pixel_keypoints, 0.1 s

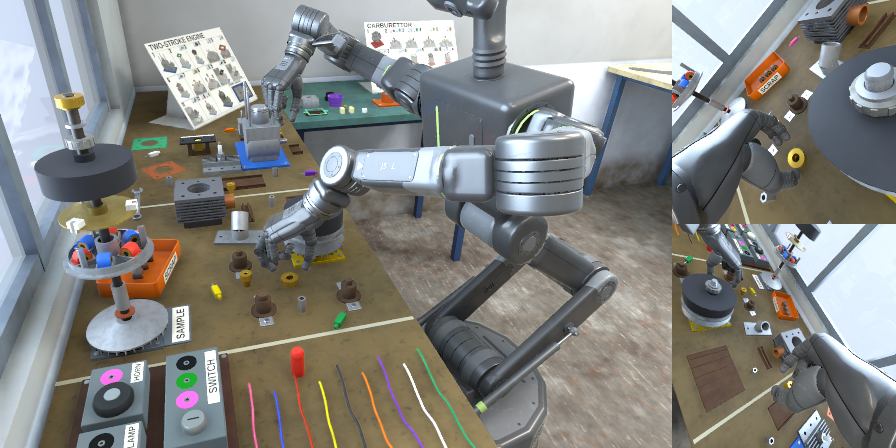R -115 -247 1130, -1 87 49, -63 38 -68, 11, tips 15 28 124, 15 65 125, 6 43 74, -10 40 66, -21 39 59. L -86 72 892, -1 87 50, 100 4 -5, 44, tips 15 -17 124, 24 -76 125, 6 -76 125, -10 -40 66, -22 -39 59. Base. Camera 555, 1 -87 -50

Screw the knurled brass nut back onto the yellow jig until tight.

R448262500456338502444344498t500500500i500500500m500500500r500500500l500500500 L450479506472565505435563506t500500500i500500500m500501500r500500499l501500500
